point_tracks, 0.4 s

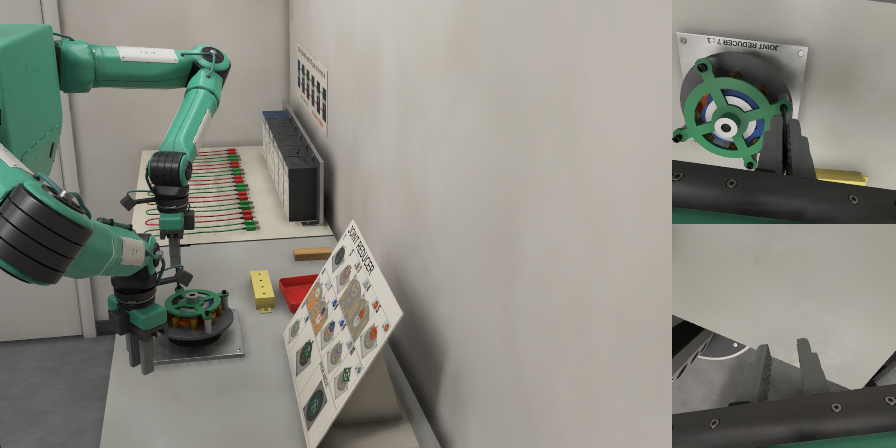R -342 244 1340, -2 93 37, 74 26 -62, 26. L -349 80 1660, -2 93 37, -12 -37 92, 5. Base. Camera 843, 1 -93 -37
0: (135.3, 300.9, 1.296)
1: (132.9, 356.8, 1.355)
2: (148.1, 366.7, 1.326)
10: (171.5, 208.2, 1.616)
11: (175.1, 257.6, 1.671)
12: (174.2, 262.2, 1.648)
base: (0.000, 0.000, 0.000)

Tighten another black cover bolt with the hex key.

0: (135.3, 300.7, 1.296)
1: (133.0, 356.6, 1.354)
2: (148.2, 366.5, 1.326)
10: (172.0, 208.4, 1.615)
11: (171.7, 259.2, 1.663)
12: (179.1, 261.1, 1.654)
